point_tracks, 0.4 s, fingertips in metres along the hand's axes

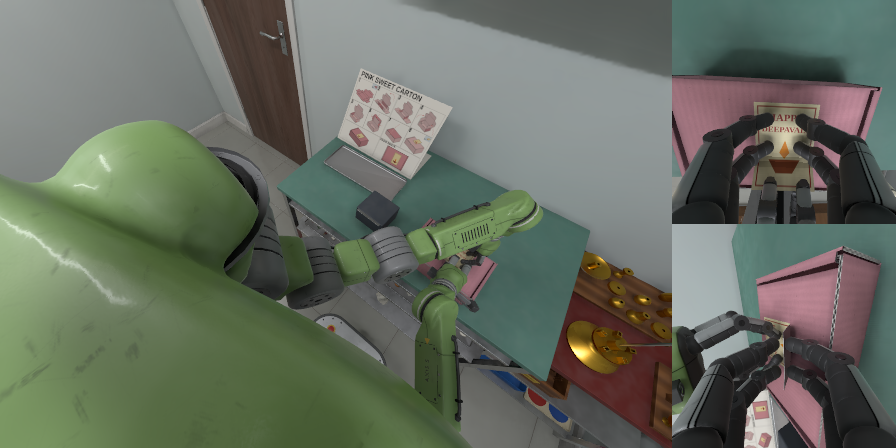R 362 131 688, 58 -23 78, -40 76 52, 5, tips 19 -12 146, 18 9 146, -18 10 146, -18 -11 146. L 403 93 722, 1 49 87, 73 59 -34, 23, tips 18 20 147, 18 -19 147, -18 -20 147, -18 20 147. Base. Camera 1563, 0 -50 -87
0: (445.3, 282.7, 0.594)
1: (455.7, 262.9, 0.681)
2: (450.3, 268.3, 0.694)
3 thumb: (0.019, -0.012, 0.146)
4 index: (0.018, 0.009, 0.146)
5 middle: (-0.018, 0.010, 0.146)
6 ring: (-0.018, -0.011, 0.146)
10: (480.9, 235.8, 0.617)
11: (466.4, 256.3, 0.714)
12: (454.0, 247.8, 0.729)
13 thumb: (0.018, 0.020, 0.147)
14 index: (0.018, -0.019, 0.147)
15 middle: (-0.018, -0.020, 0.147)
16 ring: (-0.018, 0.020, 0.147)
base: (0.000, 0.000, 0.000)

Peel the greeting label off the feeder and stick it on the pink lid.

0: (445.4, 282.5, 0.594)
1: (457.9, 260.8, 0.676)
2: (448.4, 270.1, 0.699)
3 thumb: (0.019, -0.017, 0.147)
4 index: (0.018, 0.022, 0.147)
5 middle: (-0.018, 0.017, 0.146)
6 ring: (-0.018, -0.017, 0.147)
10: (478.5, 237.2, 0.626)
11: (464.7, 258.2, 0.722)
12: (451.2, 248.7, 0.739)
13 thumb: (0.019, 0.022, 0.148)
14 index: (0.018, -0.023, 0.149)
15 middle: (-0.018, -0.022, 0.147)
16 ring: (-0.018, 0.023, 0.148)
